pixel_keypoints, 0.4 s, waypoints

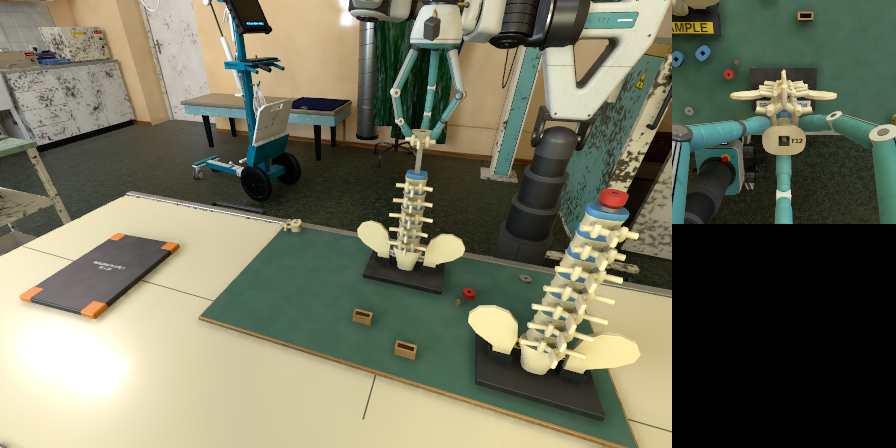R 164 -173 624, 0 87 50, -65 -39 66, 32, tips 0 -23 199, 20 11 199, -19 11 199. Base. Camera 1253, -1 -86 -52

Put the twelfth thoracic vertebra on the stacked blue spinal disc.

R593267508592373516577367499t500507498i491495497m509494497 B500500500
